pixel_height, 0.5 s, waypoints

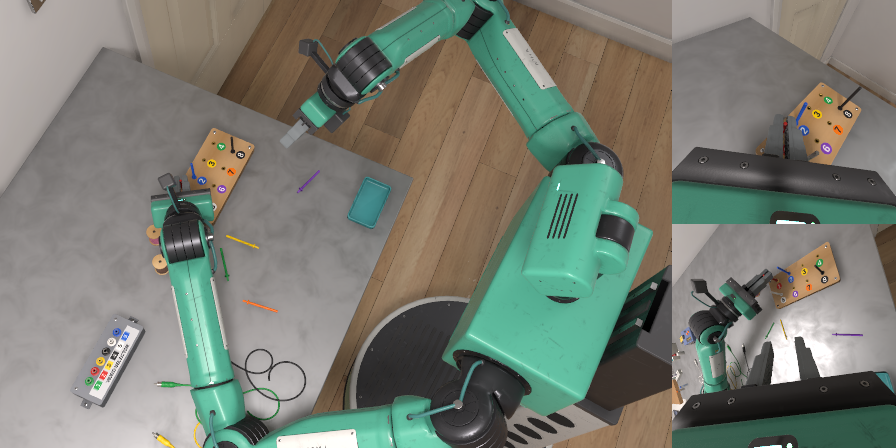R 24 1213 668, -53 83 -19, 47 47 75, 28. L -190 1386 650, -15 56 82, 98 0 18, 4. Camera 1457, 8 92 38, 100 -8 0

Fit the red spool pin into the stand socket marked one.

R292135245 L181183061500500500496
